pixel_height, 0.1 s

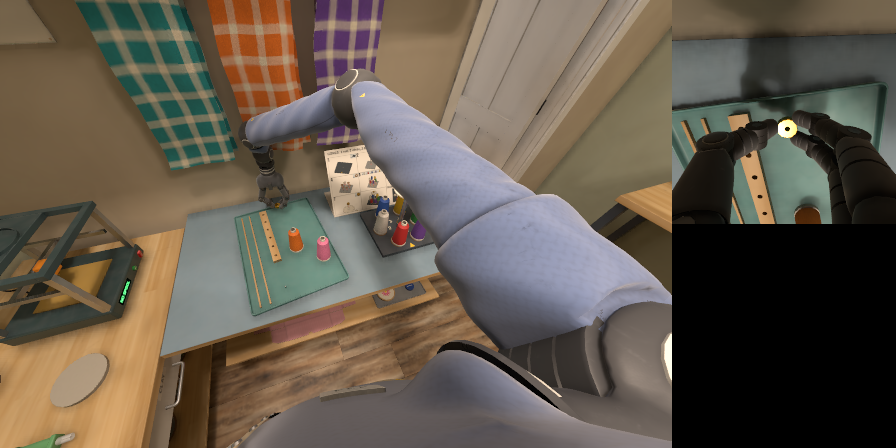R -278 704 781, 0 100 1, 98 0 21, 16, tips 0 -18 175, 15 20 177, -15 20 177. Base. Camera 759, 0 73 68, 100 0 0

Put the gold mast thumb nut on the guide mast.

R284200081499497499485t500509497i500492498m500493498 B500500500
